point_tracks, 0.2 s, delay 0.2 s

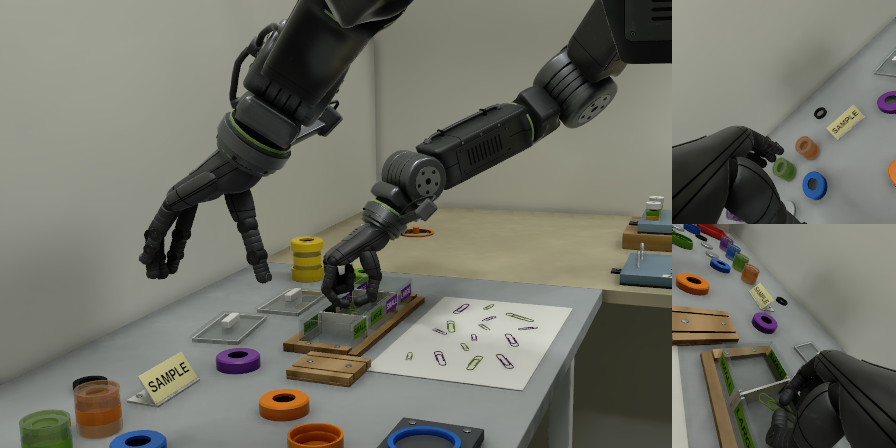R 20 114 1226, 3 100 1, -98 3 -22, 0, tips 15 29 91, 15 47 93, 5 37 57, -8 35 50, -18 34 46. L -112 41 837, 3 98 20, 92 5 -39, 81, tips 13 10 103, 18 -89 104, 3 -90 105, -11 -90 102, -24 -88 86. Camera 385, -3 -98 -20
0: (347.2, 218.5, 1.225)
1: (357.2, 307.6, 1.228)
2: (342.5, 308.4, 1.224)
3: (0.015, 0.029, 0.091)
4: (0.015, 0.047, 0.093)
5: (0.005, 0.037, 0.057)
6: (-0.008, 0.035, 0.050)
7: (-0.018, 0.034, 0.046)
10: (205.7, 136.7, 0.814)
11: (262.1, 271.4, 0.818)
12: (166.4, 263.8, 0.857)
13: (0.013, 0.010, 0.103)
14: (0.018, -0.089, 0.104)
15: (0.003, -0.090, 0.105)
16: (-0.011, -0.090, 0.102)
17: (-0.024, -0.088, 0.086)

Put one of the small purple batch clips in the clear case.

0: (384.2, 207.9, 1.216)
1: (400.8, 296.1, 1.227)
2: (385.7, 298.9, 1.212)
3: (0.015, 0.026, 0.091)
4: (0.014, 0.053, 0.092)
5: (0.005, 0.037, 0.060)
6: (-0.008, 0.035, 0.052)
7: (-0.018, 0.033, 0.048)
10: (206.0, 136.6, 0.814)
11: (262.2, 271.5, 0.818)
12: (166.5, 263.7, 0.857)
